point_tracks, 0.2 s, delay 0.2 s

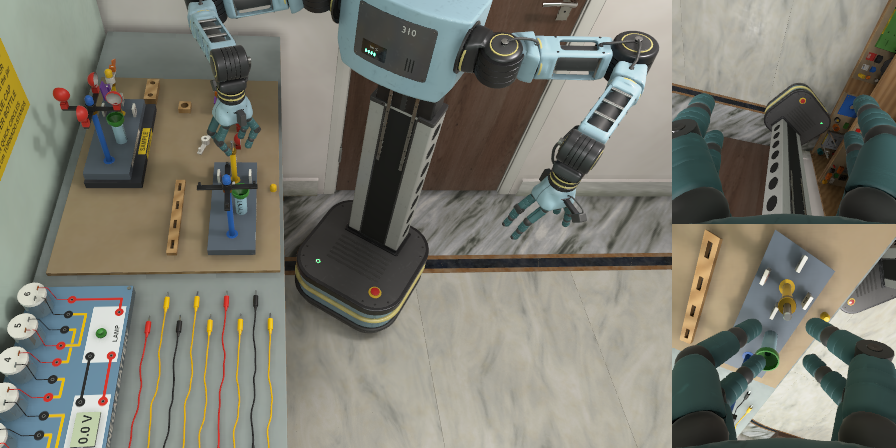R -239 -193 1323, -9 62 78, 82 -39 41, 36, tips 19 -26 131, 19 26 132, -19 25 131, -19 -26 131. L 448 -5 1249, -9 60 79, -94 21 -26, 112, tips 19 66 131, 19 -66 131, -19 -66 131, -19 66 131. Base. Camera 1139, 8 -61 -79
0: (230.9, 101.1, 1.229)
1: (222.9, 145.3, 1.311)
2: (244.1, 137.4, 1.334)
3: (0.019, -0.026, 0.131)
4: (0.019, 0.026, 0.132)
5: (-0.019, 0.025, 0.131)
6: (-0.019, -0.026, 0.131)
10: (558.0, 185.4, 1.154)
11: (510.8, 227.1, 1.231)
12: (560.9, 214.9, 1.266)
13: (0.019, 0.066, 0.131)
14: (0.019, -0.066, 0.131)
15: (-0.019, -0.066, 0.131)
16: (-0.019, 0.066, 0.131)
base: (0.000, 0.000, 0.000)

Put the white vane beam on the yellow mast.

0: (230.4, 97.4, 1.220)
1: (222.5, 142.1, 1.302)
2: (243.9, 134.1, 1.325)
6: (-0.019, -0.025, 0.131)
10: (559.9, 182.2, 1.145)
11: (512.4, 224.3, 1.223)
12: (562.8, 212.1, 1.258)
